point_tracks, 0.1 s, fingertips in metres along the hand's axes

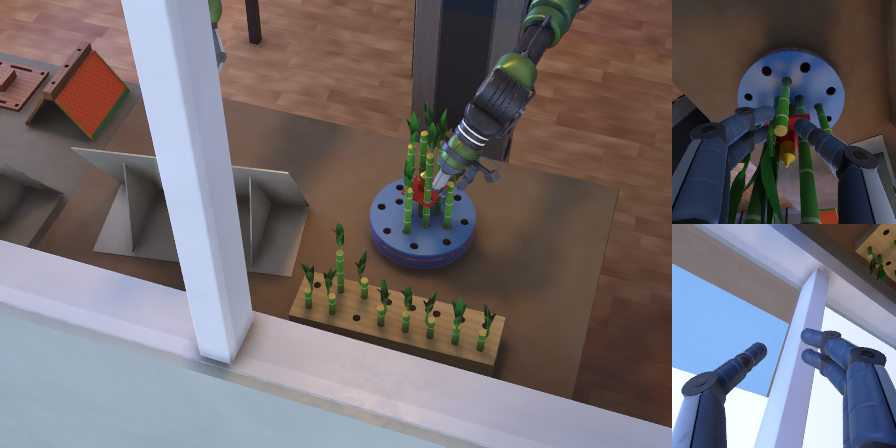R -239 -231 1587, -13 98 18, 94 7 35, 34, tips 0 -26 146, 12 25 147, -12 25 147. L 221 -73 1918, -7 51 86, -75 54 -38, 20, tips 0 19 145, 12 -18 146, -12 -18 146. Base. Camera 1602, -2 -65 -76
0: (192.7, 0.9, 1.566)
1: (167.6, 75.6, 1.578)
2: (201.2, 79.5, 1.596)
3 thumb: (0.000, -0.026, 0.146)
4 index: (0.012, 0.025, 0.147)
5 middle: (-0.012, 0.025, 0.147)
10: (461.4, 149.3, 1.815)
11: (442.6, 190.4, 1.910)
12: (457.3, 179.5, 1.926)
13 thumb: (0.000, 0.019, 0.145)
14 index: (0.012, -0.018, 0.146)
15 middle: (-0.012, -0.018, 0.146)
base: (0.000, 0.000, 0.000)

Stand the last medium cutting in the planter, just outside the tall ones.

0: (202.9, 4.1, 1.565)
1: (180.4, 79.6, 1.581)
2: (213.7, 82.0, 1.601)
10: (465.0, 147.3, 1.802)
11: (443.4, 190.7, 1.895)
12: (463.2, 175.9, 1.915)
13 thumb: (0.000, 0.026, 0.145)
14 index: (0.012, -0.025, 0.146)
15 middle: (-0.012, -0.025, 0.146)
